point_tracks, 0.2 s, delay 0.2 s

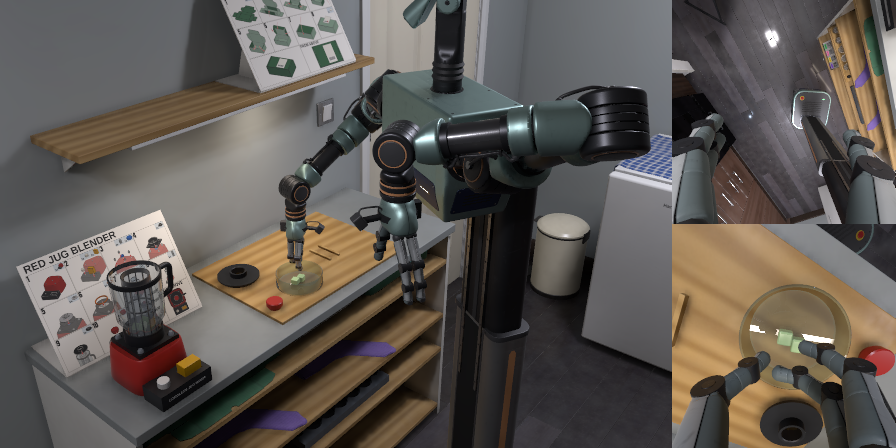R -113 111 2127, 1 89 46, -16 45 -88, 16, tips 0 -24 146, 12 24 147, -12 -6 136. L 104 85 1245, 2 89 46, -35 -43 83, 126, tips 0 75 145, 12 -74 147, -12 -74 147. Base. Camera 1158, -2 -89 -46
0: (295.1, 224.6, 2.072)
1: (297.9, 257.6, 2.143)
2: (295.5, 263.6, 2.111)
3: (0.000, -0.024, 0.146)
4: (0.012, 0.024, 0.147)
5: (-0.012, -0.006, 0.136)
10: (396.3, 209.9, 1.190)
11: (378.1, 252.5, 1.306)
12: (413.5, 293.3, 1.184)
13: (0.000, 0.075, 0.145)
14: (0.012, -0.074, 0.147)
15: (-0.012, -0.074, 0.147)
base: (0.000, 0.000, 0.000)

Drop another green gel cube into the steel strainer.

0: (293.4, 226.6, 2.064)
1: (295.5, 258.8, 2.138)
2: (295.7, 265.2, 2.107)
10: (396.2, 209.9, 1.190)
11: (378.0, 252.4, 1.306)
12: (413.4, 293.3, 1.184)
